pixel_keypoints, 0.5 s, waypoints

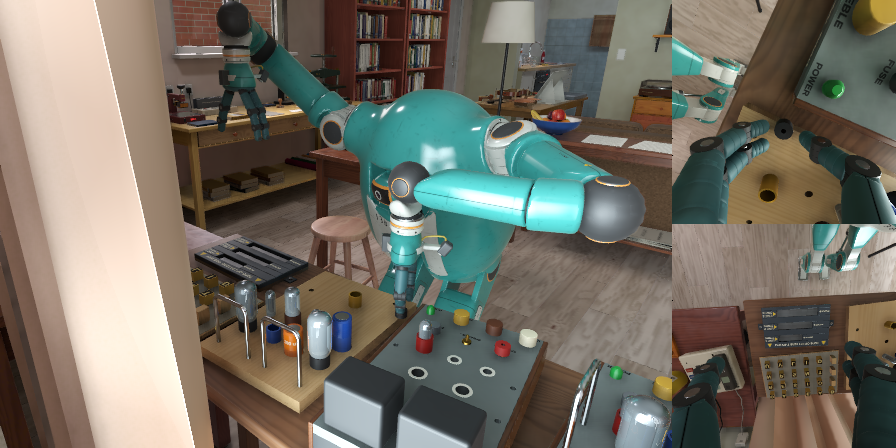R -220 -219 1114, -1 93 36, 75 24 -61, 126, tips 0 -75 146, 12 74 147, -12 74 147. L 126 144 917, 0 92 39, -23 38 -89, 32, tips 0 25 145, 12 -24 146, -12 -24 147. Base. Camera 520, 1 -93 -36

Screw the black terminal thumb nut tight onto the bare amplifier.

R401277500 L567540507562634506565613506t500501500i500500500m500500500
